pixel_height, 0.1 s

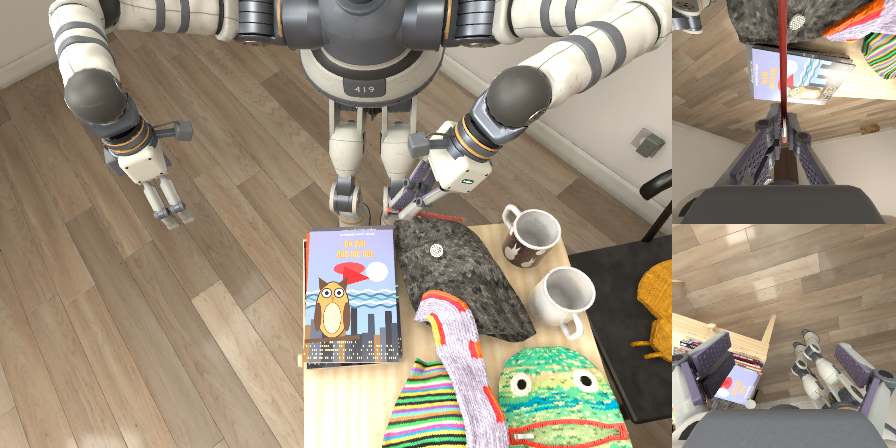R -343 606 401, 1 100 0, -38 0 92, 120. L 55 587 338, -53 84 -13, 18 -4 -98, 6. Camera 829, -9 88 47, 100 10 0

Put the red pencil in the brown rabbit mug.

R174192223500500500500 L442200253497497518494
